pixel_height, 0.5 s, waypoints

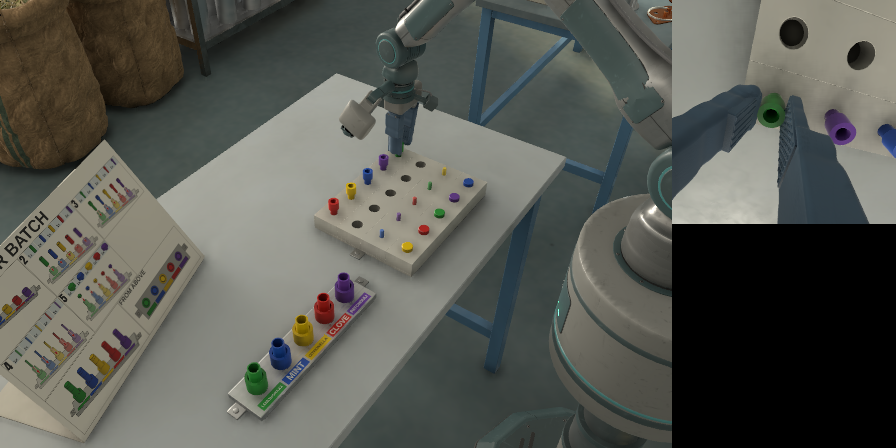R 106 864 1165, -1 100 -1, -61 -1 -79, 20. Base. Camera 929, -2 68 73, 100 4 0

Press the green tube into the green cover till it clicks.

R396132105500500500489 B500500500
